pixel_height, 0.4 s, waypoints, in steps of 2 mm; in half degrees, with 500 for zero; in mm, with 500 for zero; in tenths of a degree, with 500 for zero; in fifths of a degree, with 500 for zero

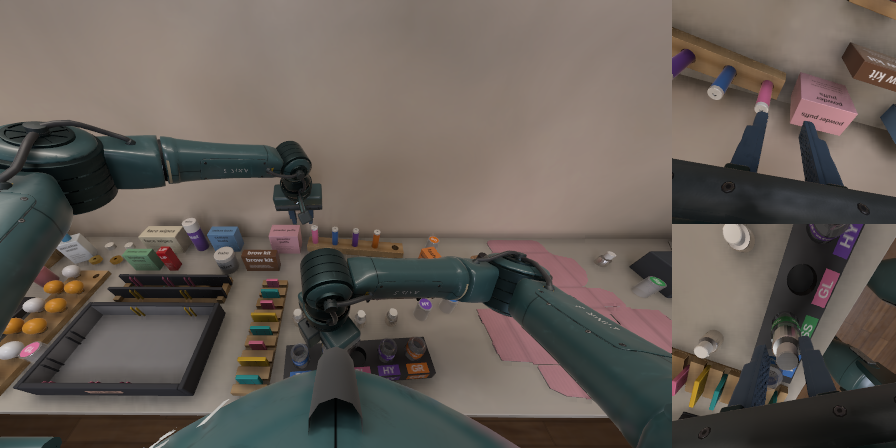R -14 449 171, 0 100 1, 59 1 -81, 30. L -92 398 472, -3 95 30, -100 -1 -6, 33. Base. Head 0 41. Camera 1403, 0 66 75, 100 0 0

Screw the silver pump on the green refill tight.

R329337485499499500499 L302218503
